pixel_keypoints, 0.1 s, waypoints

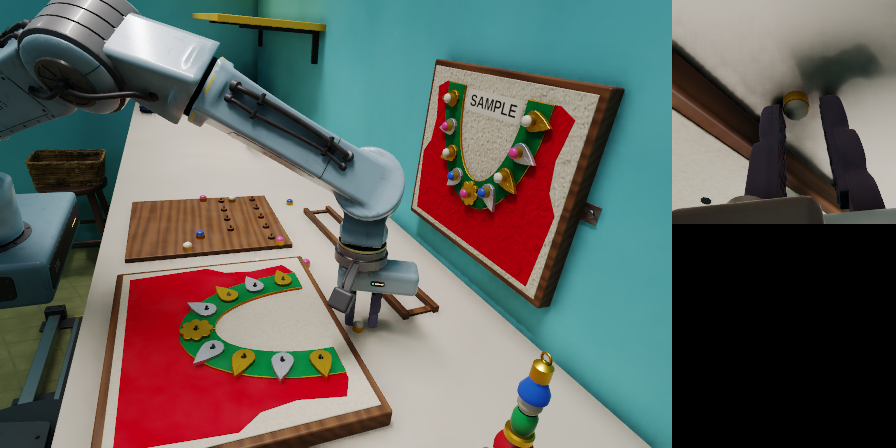R 25 129 605, -8 91 41, 99 10 -3, 21. Base. Camera 385, 8 -91 -41

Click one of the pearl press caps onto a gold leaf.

R525524501503635501531639501 B500500500
